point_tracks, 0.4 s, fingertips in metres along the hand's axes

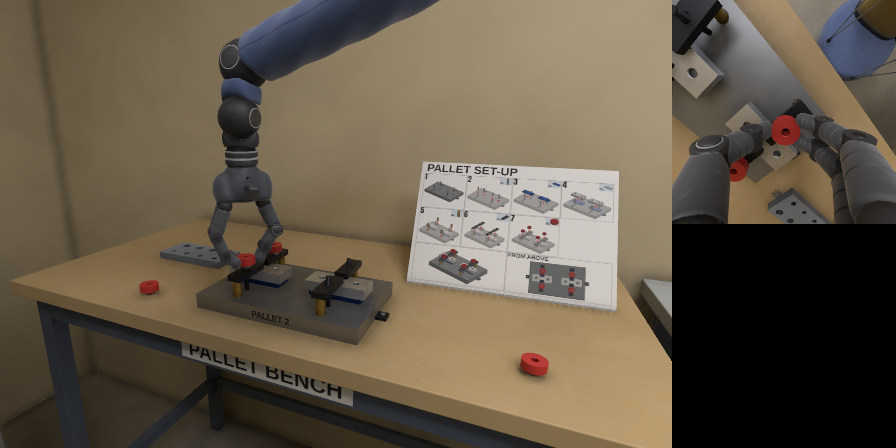R -178 61 815, -1 96 27, -93 9 -37, 27, tips 0 -26 176, 15 24 177, -15 25 177. Base. Camera 1239, 1 -97 -26
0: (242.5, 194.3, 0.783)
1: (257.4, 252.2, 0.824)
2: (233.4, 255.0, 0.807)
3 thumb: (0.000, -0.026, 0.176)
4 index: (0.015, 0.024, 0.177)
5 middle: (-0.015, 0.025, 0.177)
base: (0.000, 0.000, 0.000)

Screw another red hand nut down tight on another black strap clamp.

0: (241.8, 194.6, 0.782)
1: (251.9, 255.2, 0.808)
2: (238.0, 252.9, 0.820)
3 thumb: (0.000, -0.010, 0.171)
4 index: (0.015, 0.013, 0.174)
5 middle: (-0.015, 0.013, 0.174)
